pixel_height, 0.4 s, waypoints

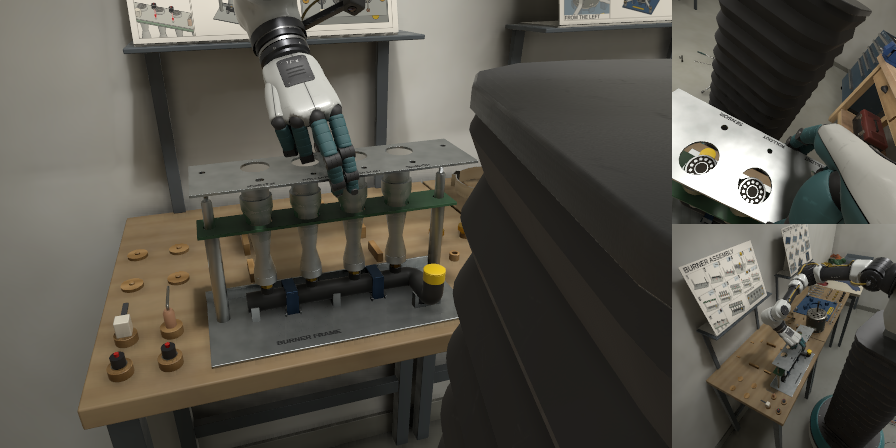R -6 196 546, 20 98 5, 25 0 -97, 72, tips 15 4 124, 23 96 125, 7 87 125, -10 43 56, -22 42 51. Base. Camera 393, -1 44 90, 100 2 0

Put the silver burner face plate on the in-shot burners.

R331170197500500500485t502535496i499476501m500487498r500500500l500500500 B500500500
